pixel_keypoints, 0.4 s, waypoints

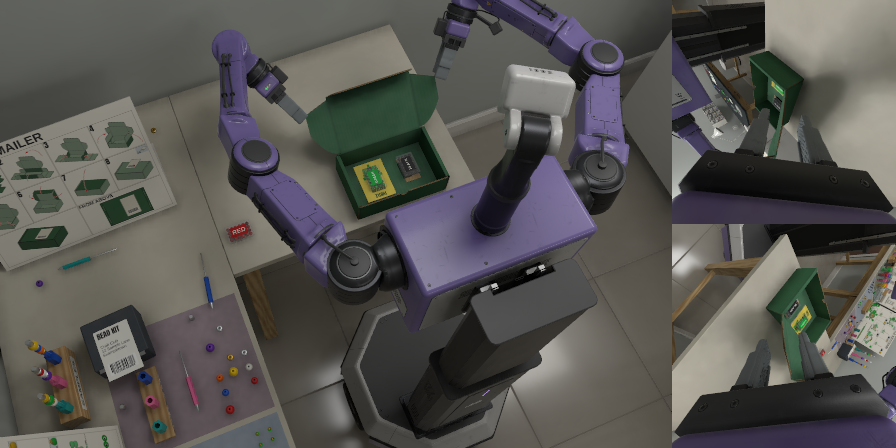R 249 -363 1627, -27 86 44, -5 44 -89, 40. L -89 -256 1598, 68 60 42, -24 -36 90, 40. Base. Camera 2321, 0 -40 -91

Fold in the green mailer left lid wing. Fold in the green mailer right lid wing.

R614226513596294510598303515 L439303513473351510478358515 B500500500
